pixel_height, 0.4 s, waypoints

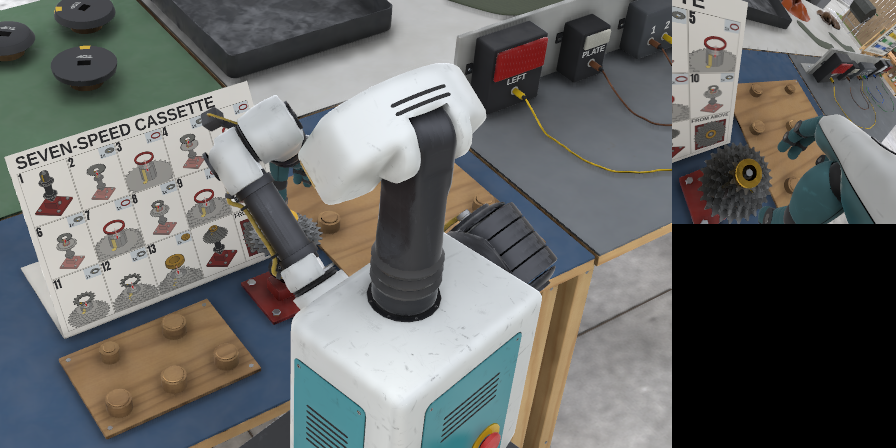R -32 1073 1332, 1 100 1, 37 -1 93, 62, tips 15 9 124, 24 85 125, 7 85 125, -10 41 65, -22 39 60. Base. Camera 1296, 2 65 76, 100 -3 0

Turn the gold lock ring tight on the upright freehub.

R298187245500485500501t500500500i500500500m500500500r500500500l501500500 B500500500
